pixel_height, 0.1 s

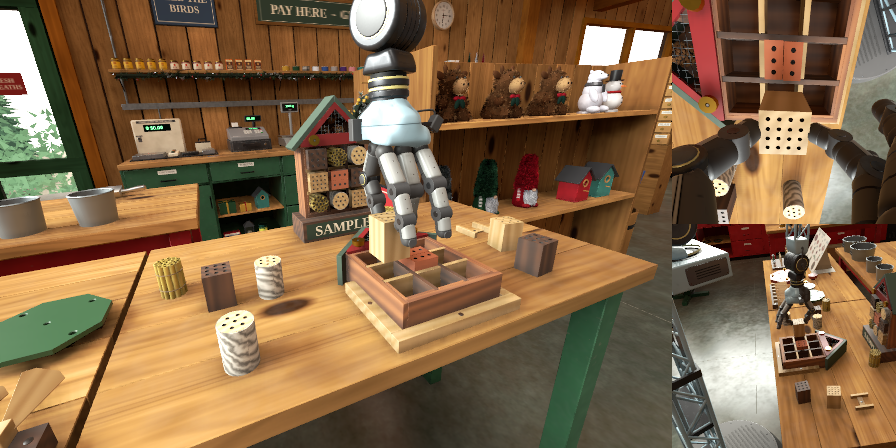R 82 156 489, 1 100 -3, 39 -3 -92, 44, tips 0 -35 175, 30 95 176, 0 32 178, -30 96 176. Base. Camera 325, -2 33 94, 100 5 0

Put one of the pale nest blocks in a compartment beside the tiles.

R389214164500500499485t500522493i500500500m500465487r500498501 B500500500
